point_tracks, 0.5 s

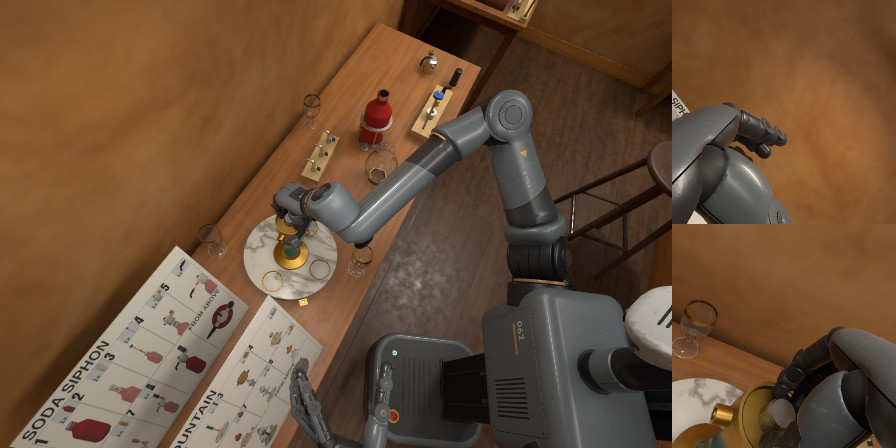R -107 -13 838, -10 43 90, -68 -69 25, 28, tips 17 24 123, 26 69 125, 6 68 124, -13 42 58. L 11 204 479, -9 -93 36, 99 -4 15, 96, tips 17 13 122, 29 -106 123, 6 -107 125, -18 -107 121. Base. Camera 1012, 10 -43 -90
0: (288.4, 191.8, 0.730)
1: (296.1, 224.6, 0.832)
2: (283.0, 210.8, 0.844)
3: (0.017, 0.024, 0.123)
4: (0.026, 0.069, 0.125)
5: (0.006, 0.068, 0.124)
6: (-0.013, 0.042, 0.058)
10: (352.7, 481.0, 0.435)
11: (384.6, 370.5, 0.487)
12: (299.7, 379.4, 0.470)
13: (0.017, 0.013, 0.122)
14: (0.029, -0.106, 0.123)
15: (0.006, -0.107, 0.125)
16: (-0.018, -0.107, 0.121)
base: (0.000, 0.000, 0.000)

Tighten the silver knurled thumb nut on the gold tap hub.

0: (288.6, 190.7, 0.732)
1: (299.9, 215.9, 0.843)
2: (279.8, 217.9, 0.836)
3: (0.017, 0.025, 0.123)
4: (0.025, 0.068, 0.125)
6: (-0.014, 0.041, 0.062)
10: (352.5, 480.8, 0.435)
11: (384.3, 370.2, 0.487)
12: (299.4, 379.2, 0.470)
base: (0.000, 0.000, 0.001)
